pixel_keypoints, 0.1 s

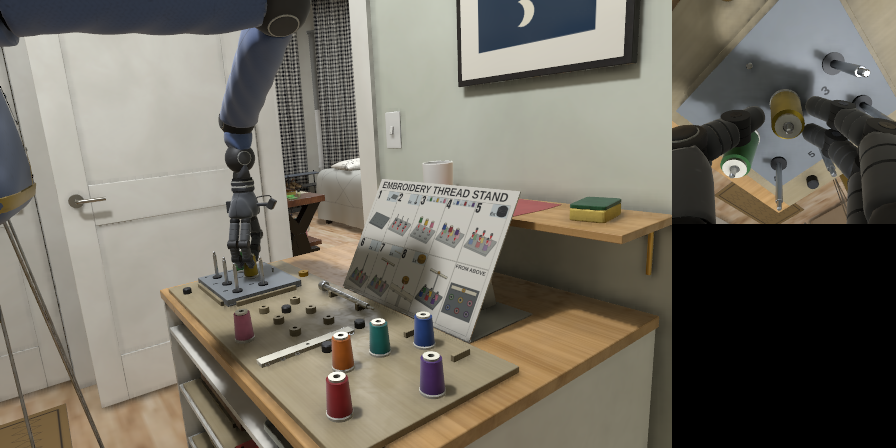R -230 89 1252, 6 98 18, -21 18 -96, 39, tips 0 -31 176, 15 31 178, -15 31 178. Camera 422, -8 -97 -21

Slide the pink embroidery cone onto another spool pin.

R409482500418543503408552497t500496500i500504500m500504500
